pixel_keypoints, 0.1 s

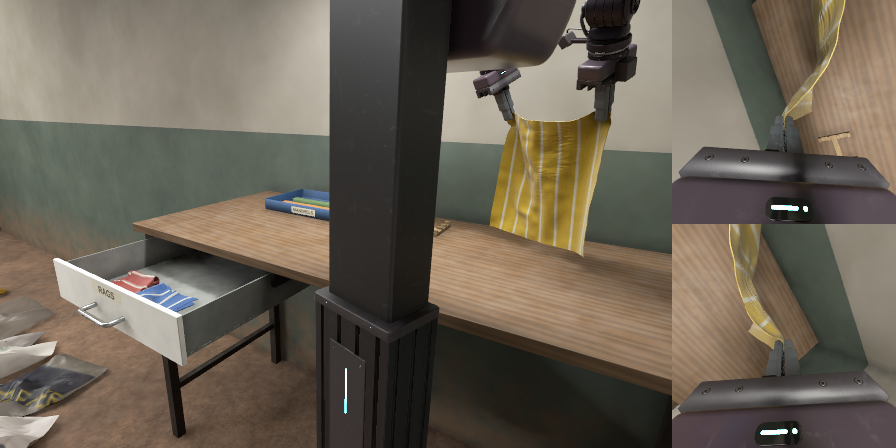R 551 -228 813, 31 77 56, 80 -53 27, 2. L 446 -282 1015, 45 85 28, -79 52 -31, 2. Base. Camera 1202, 0 -96 -28

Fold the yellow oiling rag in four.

R767251502761341502765336500 L655269500668338504671334501
